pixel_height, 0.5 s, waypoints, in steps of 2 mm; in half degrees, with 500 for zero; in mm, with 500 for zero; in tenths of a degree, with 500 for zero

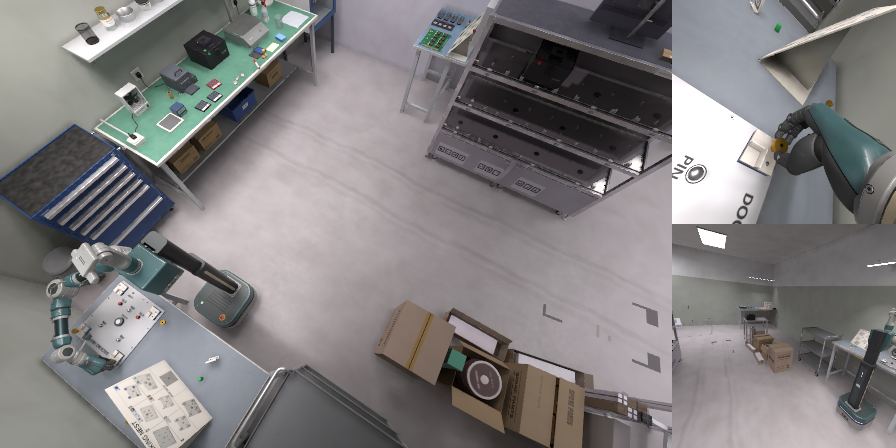R -1207 1671 -54, 0 100 0, 86 0 -50, 15, tips 13 31 124, 25 61 125, 4 62 125, -10 42 56, -22 42 51. Base. Camera 2585, 1 91 42, 100 -1 0

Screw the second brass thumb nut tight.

R110361457500560499485t510536483i496482492m501482491r500500500l500500500 B500500500
